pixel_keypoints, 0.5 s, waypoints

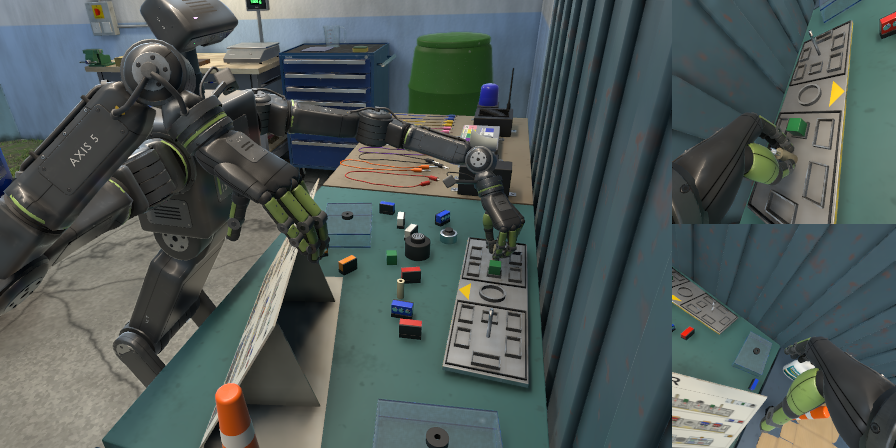R -74 17 572, 5 88 48, 95 11 -29, 96, tips 15 -12 123, 21 106 124, 4 106 125, -13 107 122, -28 104 102. L 386 66 1123, 6 89 46, -36 -41 84, 9, tips 15 -34 124, 24 -57 126, 6 -59 125, -10 -43 56, -22 -42 51. Base. Camera 660, -5 -88 -48

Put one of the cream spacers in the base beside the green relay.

R427380500 L664459490652521499666535482t500511500i500487500m500489500r500502503l500502504 B500500500
